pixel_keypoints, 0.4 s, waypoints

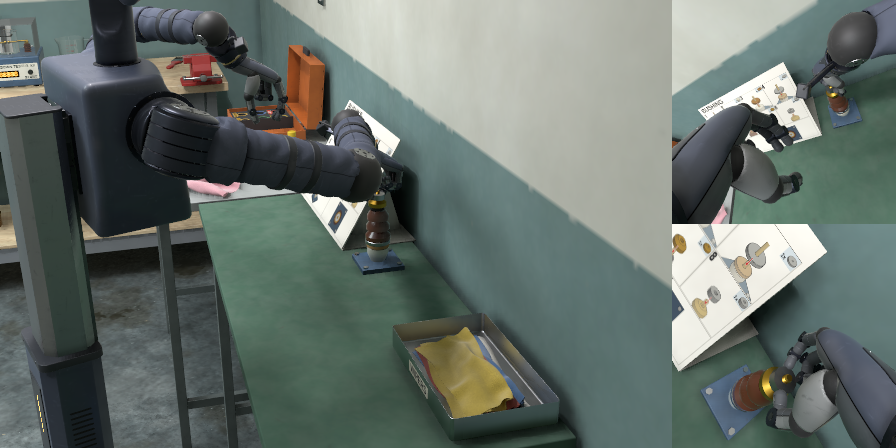R 97 -56 1951, 2 93 38, 73 -27 63, 15, tips 17 26 106, 19 68 108, 6 44 72, -10 40 64, -21 39 58. L -152 -236 1877, 4 94 33, -86 21 -47, 33, tips 16 -22 125, 24 -71 126, 6 -71 126, -10 -40 66, -22 -39 59. Base. Camera 843, -2 -93 -37

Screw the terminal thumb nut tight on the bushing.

R541386500538463503544460498t502524489i503477487m500500495r500500496l501501497 L426255500418340499442335501t500500500i500499500m500500500r500500500l500500500 B500500500
